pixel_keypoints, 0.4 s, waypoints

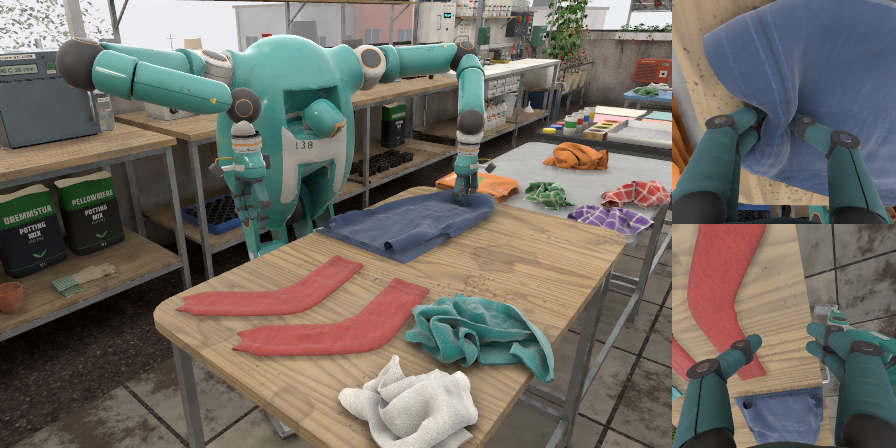R -176 -14 1033, 4 94 34, -59 -25 77, 49, tips 0 -34 146, 12 33 147, -12 33 147. L 373 -64 1411, 0 93 38, -65 29 -70, 3, tips 0 8 141, 12 -12 145, -12 -13 145. Base. Camera 1317, -1 -92 -39

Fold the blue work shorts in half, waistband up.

R413408500427496497410483502t500500500i500500500m500500500 L629405498623465500626464496t500485492i500514494m500515493 B500500500
